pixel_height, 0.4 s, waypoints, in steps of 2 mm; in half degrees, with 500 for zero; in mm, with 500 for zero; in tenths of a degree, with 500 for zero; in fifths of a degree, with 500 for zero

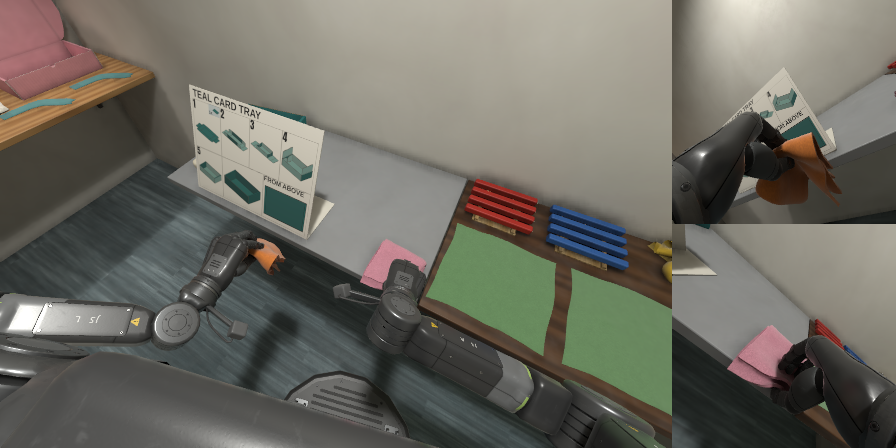R 139 609 285, 10 97 23, 39 -26 88, 30, tips 15 24 124, 21 69 125, 4 70 125, -13 69 121, -28 71 110. L -182 529 333, 25 71 66, -24 71 -66, 4, tips 14 -35 125, 21 -54 127, 3 -54 127, -13 -48 122, -28 -49 110. Base. Head 14 52. Camera 1432, 0 79 61, 100 0 0

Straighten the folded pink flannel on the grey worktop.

R394280415475500510498t500502499i500501501m500500501r500500500l500500500 L256248451500500500496t505462481i498523489m502513493r500501500l500500500 B500500500
